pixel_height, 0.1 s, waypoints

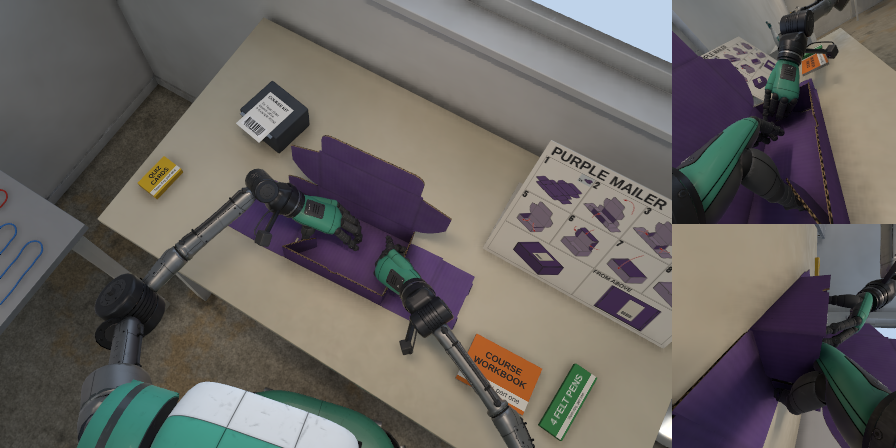R 128 1179 362, 32 72 62, -90 2 43, 0, tips 13 34 124, 21 46 124, 5 48 123, -12 48 121, -28 87 110. L -23 1149 395, 15 98 -15, -97 17 14, 95, tips 14 8 124, 21 -102 125, 4 -101 125, -12 -103 122, -28 -100 105. Base. Camera 1197, -1 93 36, 100 1 0

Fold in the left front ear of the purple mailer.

R400262001499500499500t505529487i497487493m499497498r501497498l501501500 L334255043493489512499t501499500i500500499r500500500l500499500 B500499500
